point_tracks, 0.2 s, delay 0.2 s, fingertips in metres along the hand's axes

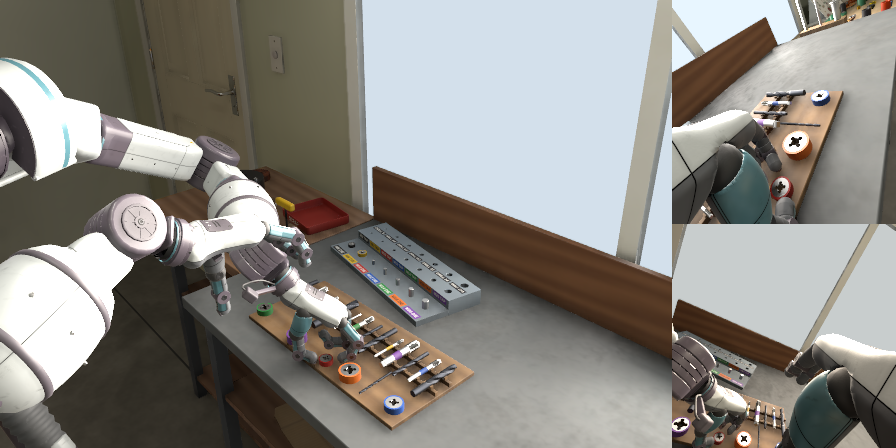R -119 86 996, 31 68 66, 81 -56 19, 119, tips 21 -14 152, 30 130 154, 6 130 154. L -16 268 1230, 8 94 33, -99 4 12, 22, tips 24 -29 133, 25 -88 135, 9 -54 93. Base. Camera 790, -5 -90 -44
0: (227.2, 226.1, 0.917)
1: (222.5, 303.4, 0.983)
2: (295.7, 252.9, 1.009)
3 thumb: (0.021, -0.014, 0.152)
4 index: (0.030, 0.130, 0.154)
5 middle: (0.006, 0.130, 0.154)
10: (321.3, 305.2, 1.191)
11: (316.1, 360.7, 1.233)
12: (337.3, 360.4, 1.228)
13 thumb: (0.024, -0.029, 0.133)
14 index: (0.025, -0.088, 0.135)
15 middle: (0.009, -0.054, 0.093)
base: (0.000, 0.000, 0.000)

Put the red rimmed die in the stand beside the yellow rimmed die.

0: (227.3, 225.9, 0.916)
1: (222.5, 303.1, 0.982)
2: (295.8, 252.6, 1.009)
5 middle: (0.006, 0.130, 0.155)
10: (321.4, 306.7, 1.192)
11: (317.1, 362.1, 1.234)
12: (336.5, 361.7, 1.229)
13 thumb: (0.024, -0.033, 0.133)
14 index: (0.025, -0.084, 0.135)
15 middle: (0.009, -0.055, 0.093)
